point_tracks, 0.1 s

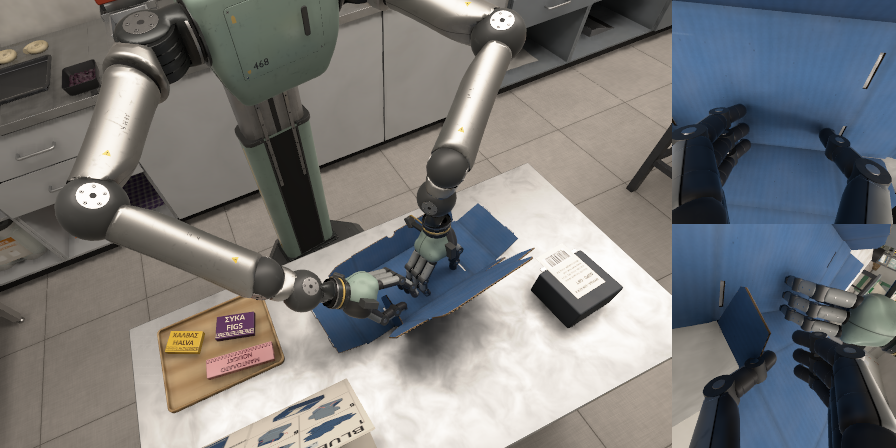R 140 155 833, 87 15 48, 22 -97 -11, 18, tips 0 -18 144, 23 18 147, 0 18 147, -23 18 147. L 238 119 938, 17 74 65, 85 -44 28, 80, tips 0 50 145, 23 -50 147, 0 -48 147, -23 -47 147. Base. Camera 867, -11 -59 -80
0: (353.6, 293.5, 0.775)
1: (399.5, 305.5, 0.835)
2: (403.9, 288.3, 0.831)
3: (0.000, -0.018, 0.144)
4: (0.023, 0.018, 0.147)
5: (0.000, 0.018, 0.147)
6: (-0.023, 0.018, 0.147)
10: (435.5, 237.2, 0.859)
11: (452.1, 263.5, 0.951)
12: (418.9, 283.7, 0.924)
13: (0.000, 0.050, 0.145)
14: (0.023, -0.050, 0.147)
15: (0.000, -0.048, 0.147)
16: (-0.023, -0.047, 0.147)
base: (0.000, 0.000, 0.000)

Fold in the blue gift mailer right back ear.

0: (348.2, 286.0, 0.799)
1: (393.8, 299.3, 0.856)
2: (397.7, 281.6, 0.854)
3: (0.000, -0.019, 0.145)
4: (0.023, 0.018, 0.146)
5: (0.000, 0.017, 0.146)
6: (-0.023, 0.017, 0.146)
10: (435.5, 239.7, 0.868)
11: (449.7, 267.1, 0.958)
12: (421.8, 284.3, 0.934)
13: (0.000, 0.046, 0.146)
14: (0.023, -0.043, 0.148)
